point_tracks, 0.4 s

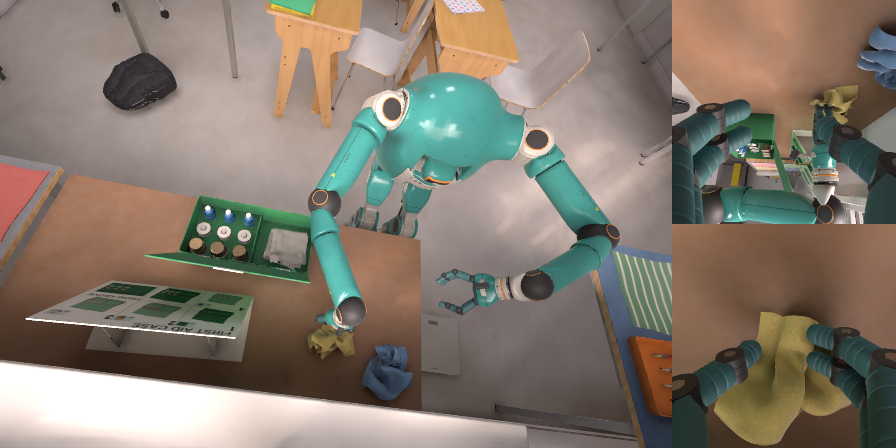R -8 308 963, -19 41 89, 97 19 12, 34, tips 0 -26 146, 12 25 147, -12 25 146. L 316 201 907, -77 21 61, -11 89 -45, 49, tips 0 34 146, 12 -33 147, -12 -33 147. Base. Camera 1028, 18 -43 -89
0: (340.6, 316.6, 0.856)
1: (324.0, 320.7, 0.959)
2: (341.0, 323.4, 0.966)
3: (0.000, -0.026, 0.146)
4: (0.012, 0.025, 0.147)
5: (-0.012, 0.025, 0.146)
10: (486.4, 288.3, 0.835)
11: (443.4, 303.7, 0.892)
12: (442.3, 280.3, 0.923)
13: (0.000, 0.034, 0.146)
14: (0.012, -0.033, 0.147)
15: (-0.012, -0.033, 0.147)
base: (0.000, 0.000, 0.000)

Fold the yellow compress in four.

0: (341.1, 318.2, 0.873)
1: (324.6, 322.1, 0.976)
2: (341.6, 324.7, 0.983)
3: (0.000, -0.027, 0.146)
4: (0.012, 0.026, 0.147)
5: (-0.012, 0.026, 0.146)
10: (486.4, 288.3, 0.835)
11: (443.4, 303.7, 0.892)
12: (442.3, 280.2, 0.923)
14: (0.012, -0.033, 0.146)
